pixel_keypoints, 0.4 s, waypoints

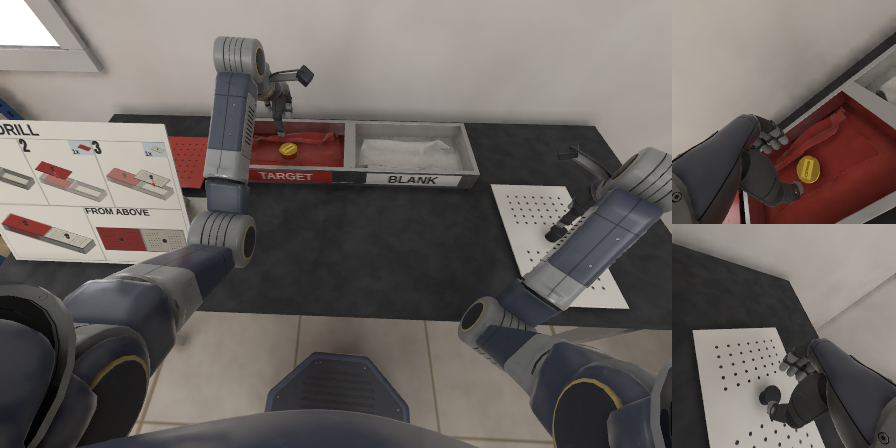R 492 -21 580, 0 53 85, 76 -55 34, 46, tips 15 16 124, 21 78 125, 4 77 125, -13 78 122, -27 79 109. L -131 -255 693, 1 54 84, -9 84 -54, 58, tips 15 -11 124, 21 -83 126, 4 -84 125, -13 -84 122, -27 -86 109. Base. Head 5 57. Camera 573, 0 -54 -84

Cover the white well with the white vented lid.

R785433494727504492743477496t500500500m500500500l500500500 L438277500t500500500i500500500m500499500r500500500l500500500
